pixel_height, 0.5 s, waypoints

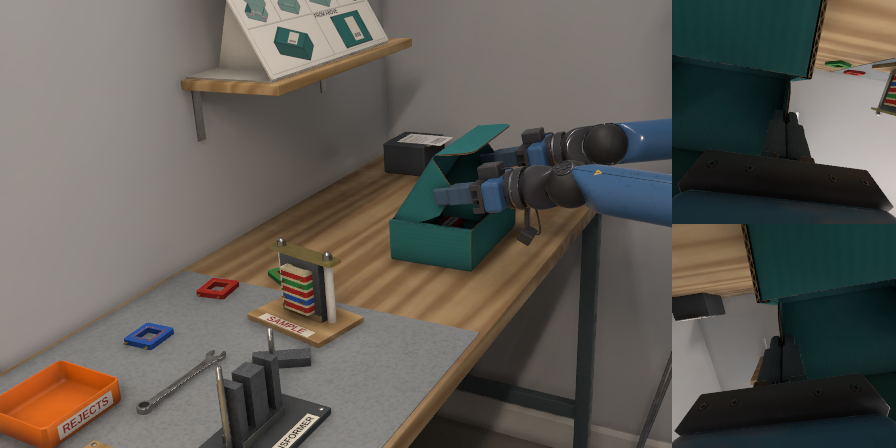R 265 462 1505, -86 21 46, -47 3 -88, 6. L 154 462 1315, -83 20 52, -54 -3 -84, 6. Base. Camera 595, -2 36 93, 100 7 0

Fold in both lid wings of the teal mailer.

R487160131500500500494 L443194133500500500512 B500500500
